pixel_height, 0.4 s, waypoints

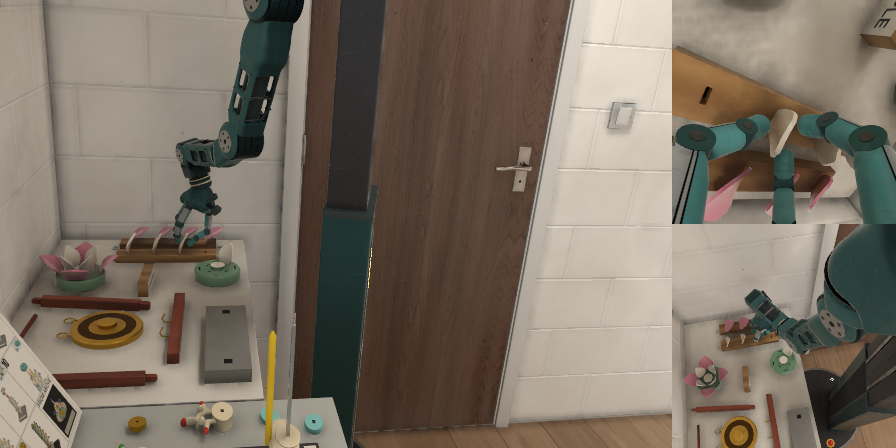R -383 636 1627, -34 92 -21, -91 -38 -17, 29, tips 0 -23 152, 20 11 153, -20 11 153. Base. Camera 699, 2 33 94, 100 -7 0

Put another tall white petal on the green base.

R182237063500500500484t500509500i492495500m508495500
